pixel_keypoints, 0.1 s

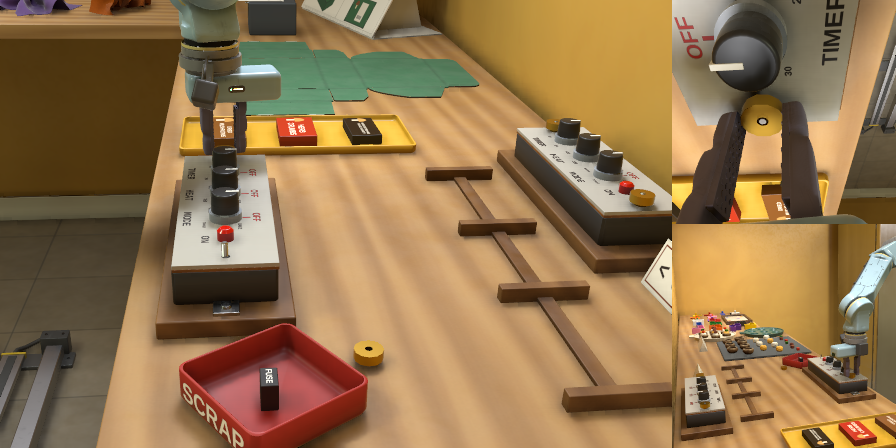R -144 -95 950, -3 91 42, -96 10 -27, 25. Camera 398, 3 -91 -42

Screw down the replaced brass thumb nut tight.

R374224505392378496364374514
